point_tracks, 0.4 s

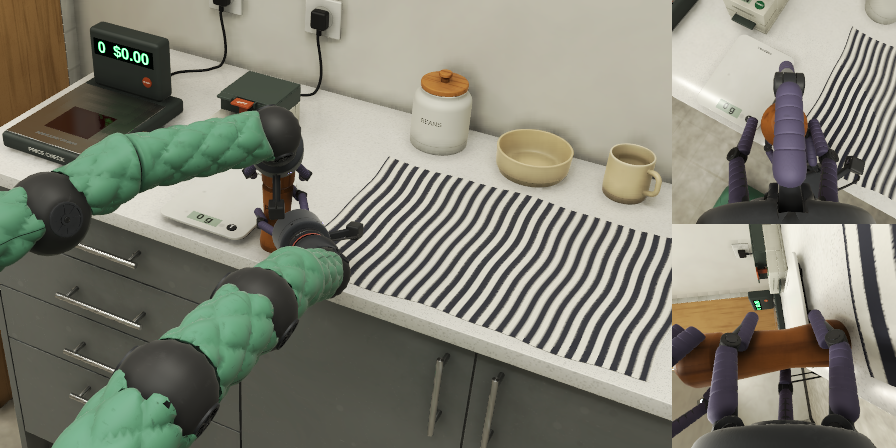R -91 -23 1701, -30 -40 87, 48 72 50, 65. L -94 -102 1651, -3 10 99, 88 -46 7, 80. Camera 1914, 5 -83 -56
0: (300.6, 238.2, 1.597)
1: (268.0, 190.6, 1.680)
2: (293.7, 227.2, 1.723)
10: (275.5, 147.8, 1.531)
11: (304.6, 146.6, 1.654)
12: (250.5, 174.6, 1.647)

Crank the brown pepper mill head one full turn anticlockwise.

0: (300.7, 238.1, 1.597)
1: (271.8, 195.9, 1.686)
2: (290.3, 222.0, 1.716)
10: (259.1, 137.5, 1.538)
11: (310.1, 152.2, 1.643)
12: (252.7, 168.6, 1.660)
